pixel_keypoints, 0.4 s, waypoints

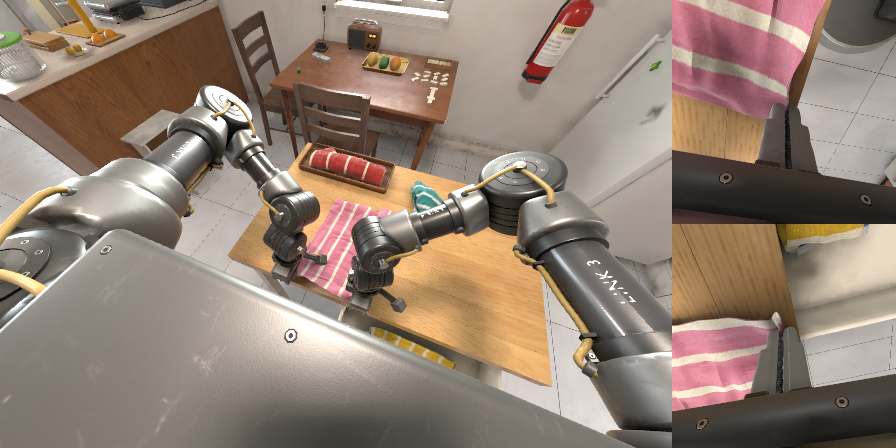R 69 215 632, -2 57 82, -37 76 -54, 2. L -130 149 674, -8 55 83, -36 76 -54, 2. Base. Camera 1520, 0 -54 -84

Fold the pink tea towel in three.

R528590501523610496522617503 L453547501456576504457570497 B500500500
